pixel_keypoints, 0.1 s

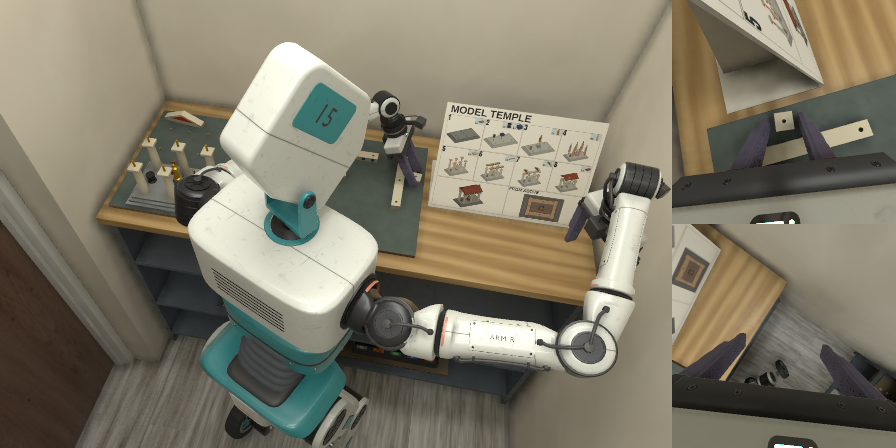R 532 81 1099, 7 59 81, 26 77 -59, 128. L 235 -147 1556, 40 67 63, -33 74 -58, 49. Base. Camera 2030, 2 -61 -79

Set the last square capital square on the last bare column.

L564379500575432506579418494 B500500500
